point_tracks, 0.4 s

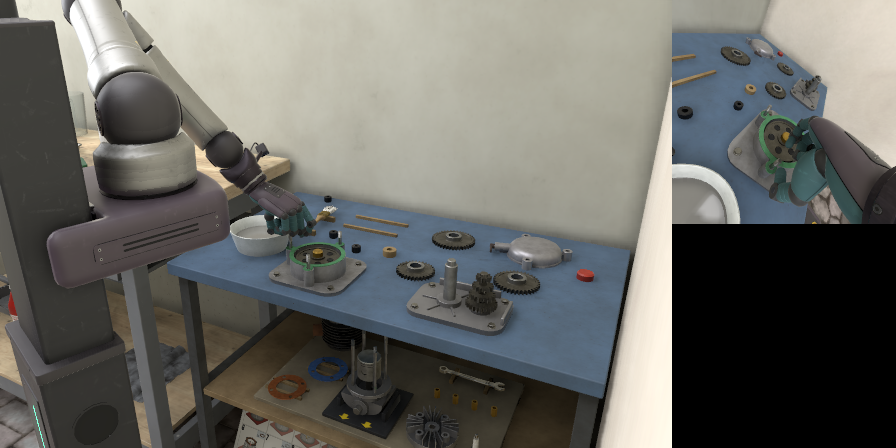R -95 30 1240, 12 89 45, 92 7 -38, 20, tips 17 23 106, 17 71 108, 7 44 74, -10 40 66, -21 39 59. Base. Camera 572, -1 -92 -38
0: (282.2, 186.4, 1.186)
1: (283.0, 236.4, 1.247)
2: (299.3, 237.8, 1.232)
3: (0.017, 0.023, 0.106)
4: (0.017, 0.071, 0.108)
5: (0.007, 0.044, 0.074)
6: (-0.010, 0.040, 0.066)
7: (-0.021, 0.039, 0.059)
base: (0.000, 0.000, 0.000)

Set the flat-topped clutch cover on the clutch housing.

0: (281.8, 175.2, 1.177)
1: (282.6, 226.1, 1.239)
2: (299.2, 227.4, 1.223)
3: (0.017, 0.022, 0.106)
7: (-0.021, 0.040, 0.059)
